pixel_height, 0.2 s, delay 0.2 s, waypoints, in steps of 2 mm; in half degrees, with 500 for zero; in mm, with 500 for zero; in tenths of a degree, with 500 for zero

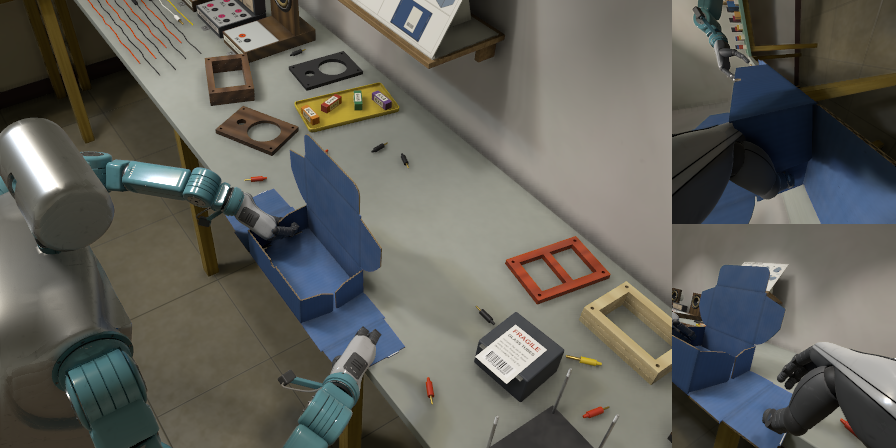R 22 1128 777, -7 76 65, 67 -45 59, 41, tips 15 19 124, 21 75 125, 4 75 125. L -114 1159 1130, 65 60 47, -59 1 81, 0, tips 9 -38 123, 21 -48 125, 4 -51 124. Base. Camera 1969, 0 71 70, 100 1 0

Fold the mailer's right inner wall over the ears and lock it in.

R350372410509505514500t500499500i500500500m500500500 L288230399502500499500t510470487i498519490m502508495 B500500500
